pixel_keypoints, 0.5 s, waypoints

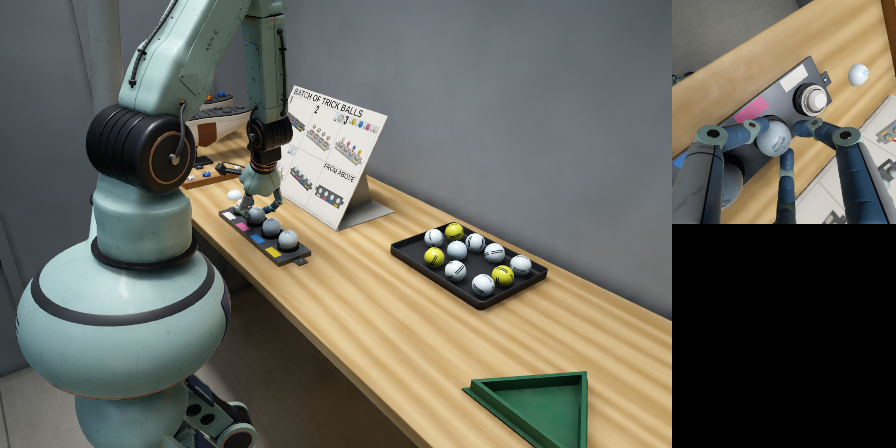R -200 -38 1246, -25 62 75, 49 -59 65, 34, tips 0 -28 146, 17 10 144, -22 17 146. Base. Camera 585, 0 -89 -46

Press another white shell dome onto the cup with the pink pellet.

R425426501414483506422470497t500506499i496498499m506493498 B500500500
